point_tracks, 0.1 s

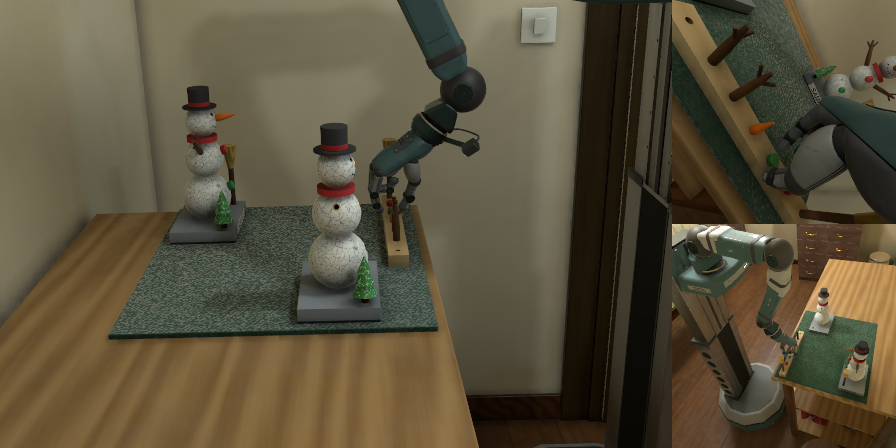R 97 -33 1474, -2 82 57, -98 10 -18, 15, tips 15 26 124, 15 68 126, 6 44 74. Base. Camera 517, -3 -94 -34
0: (394.9, 144.3, 1.406)
1: (400.2, 203.4, 1.478)
2: (380.9, 205.3, 1.471)
3: (0.015, 0.026, 0.124)
4: (0.015, 0.068, 0.126)
5: (0.006, 0.044, 0.074)
base: (0.000, 0.000, 0.000)

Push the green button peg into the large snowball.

0: (394.6, 145.2, 1.407)
1: (399.9, 204.1, 1.479)
2: (380.7, 205.9, 1.472)
4: (0.015, 0.068, 0.125)
